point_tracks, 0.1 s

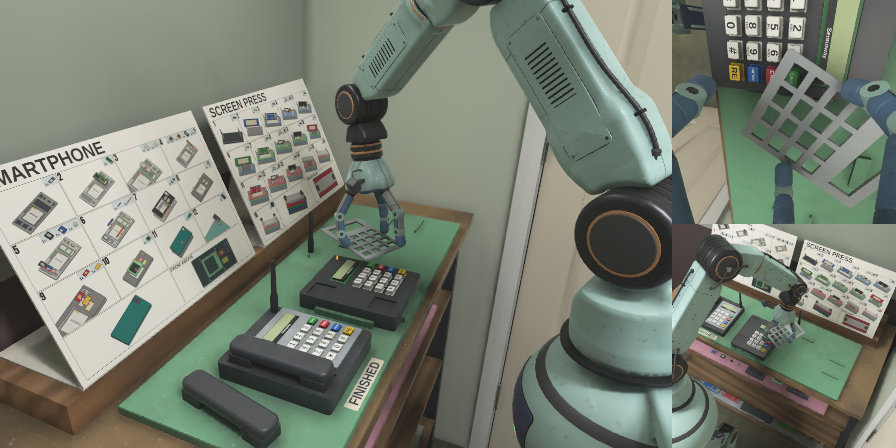R 77 21 992, 12 96 24, -62 -11 78, 106, tips 0 -67 147, 51 29 148, -49 28 148. Base. Camera 526, 2 -91 -41
0: (367.9, 172.8, 0.963)
1: (397.4, 238.1, 0.943)
2: (353.6, 229.7, 1.040)
3: (0.000, -0.067, 0.147)
4: (0.051, 0.029, 0.148)
5: (-0.049, 0.028, 0.148)
base: (0.000, 0.000, 0.000)

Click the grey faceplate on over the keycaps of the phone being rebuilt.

0: (369.9, 179.1, 0.932)
1: (404.1, 242.9, 0.926)
2: (357.0, 239.0, 1.000)
4: (0.040, 0.028, 0.148)
5: (-0.037, 0.027, 0.148)
